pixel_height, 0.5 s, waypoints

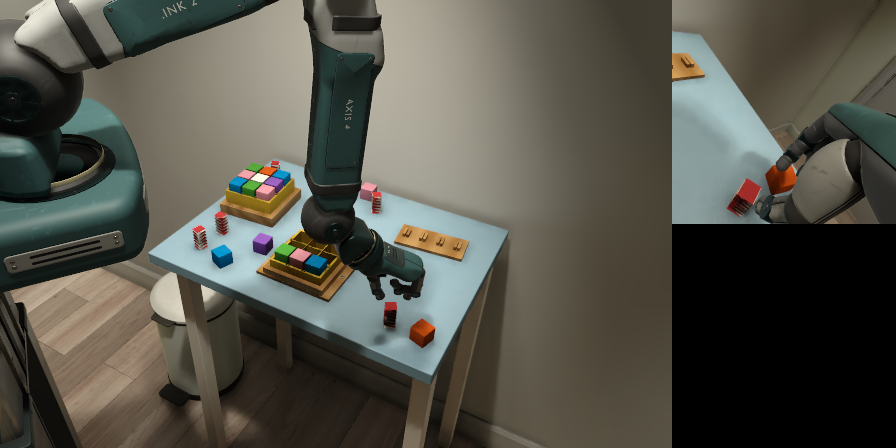R 111 654 703, 0 97 23, 100 0 -1, 17, tips 15 24 124, 15 70 125, 7 43 74. Base. Camera 743, 1 59 81, 100 -2 0

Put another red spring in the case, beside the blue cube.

R391306046502500499500t500500500i500500500m500500500 B500500500
